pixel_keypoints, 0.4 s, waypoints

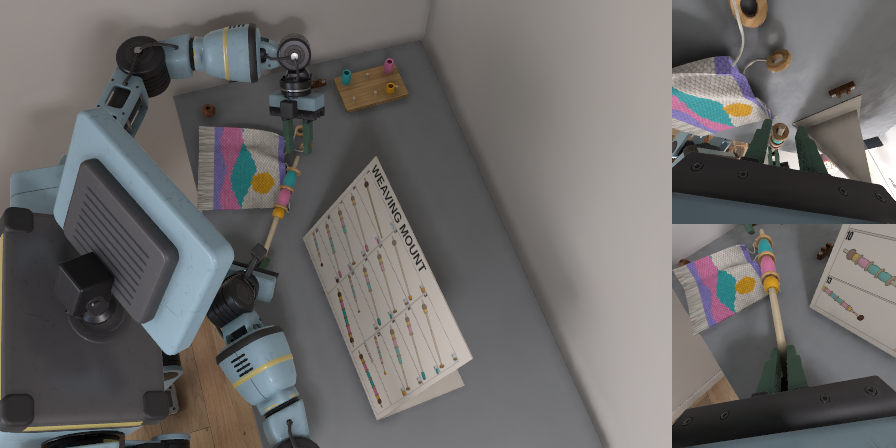R -156 81 1500, 18 -31 93, 96 27 -10, 10. L -82 -167 1577, 2 91 41, 90 16 -41, 33. Base. Camera 1440, 3 -43 -90

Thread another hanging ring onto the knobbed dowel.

R409589500420554500429558500 L466290497482364516461357516 B500500500
